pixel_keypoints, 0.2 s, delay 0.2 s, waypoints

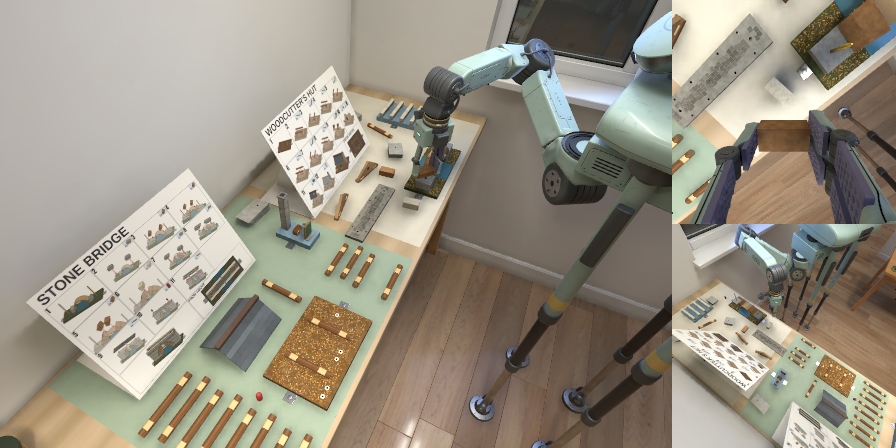R 245 -155 1146, -1 68 73, 93 -26 26, 47. Base. Camera 887, 0 -69 -72

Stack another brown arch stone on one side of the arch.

R603338522584391531604390519 B500500500
